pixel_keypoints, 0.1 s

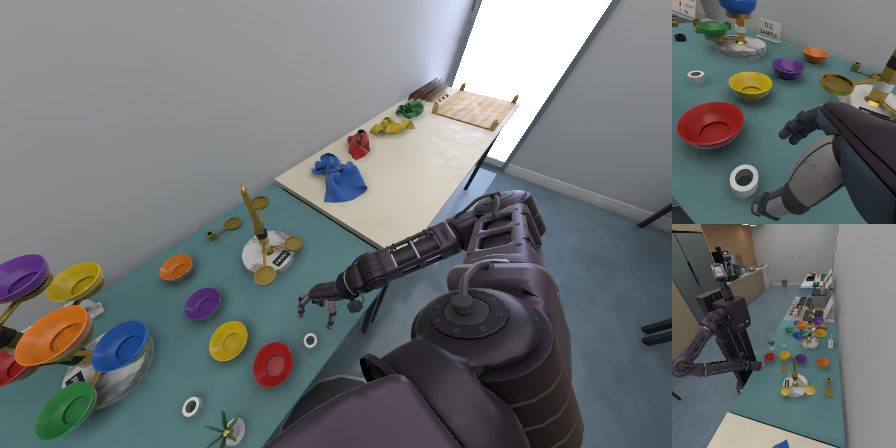R -50 235 558, -22 92 33, -91 -32 28, 64, tips 13 2 104, 20 77 105, 5 81 105, -9 34 55, -18 33 50. Base. Head -36 49. Camera 650, 0 -65 -76

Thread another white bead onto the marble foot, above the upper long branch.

R487590511489658515465640506t500508500i500493500m500489500r500500500l501500499 B500500500 E500500
